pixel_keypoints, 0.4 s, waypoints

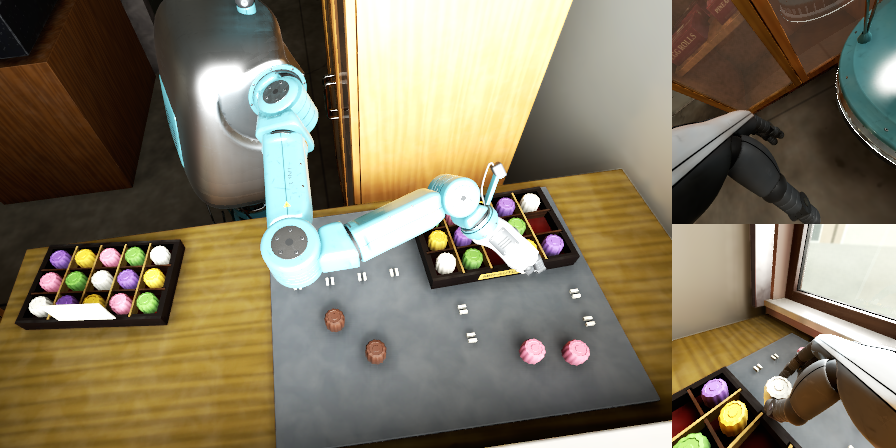R 359 63 814, 53 26 81, 49 68 -54, 19, tips 15 23 124, 15 70 125, 7 43 67. L -343 -193 1746, -25 67 70, -87 15 -46, 96, tips 15 12 123, 21 -106 124, 4 -106 125. Base. Camera 1642, -6 -58 -81

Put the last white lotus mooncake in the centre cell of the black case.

R660488549660499548671508561t500505499i500496499m500500500 L419393500 B500500500
